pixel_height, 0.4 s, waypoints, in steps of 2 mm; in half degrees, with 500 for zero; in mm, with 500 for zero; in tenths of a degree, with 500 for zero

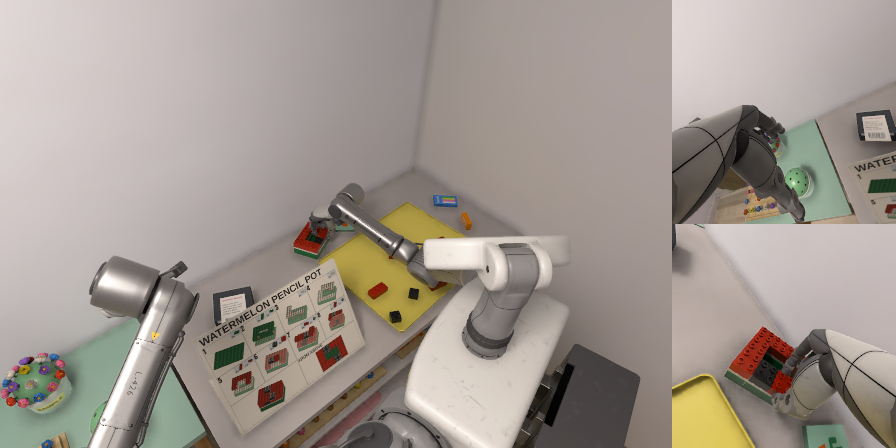R -64 1064 1088, 1 100 0, -92 0 40, 15, tips 15 28 133, 18 71 135, 7 48 67, -11 47 60. L -390 675 457, 0 100 0, 79 0 -62, 104, tips 9 10 133, 25 -112 135, 6 -113 135, -11 -113 131. Base. Camera 1913, -1 68 73, 100 1 0

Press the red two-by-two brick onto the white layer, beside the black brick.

R321234425500499500502t500498500i500501500m500500500r500500500 L139319619 B500500500
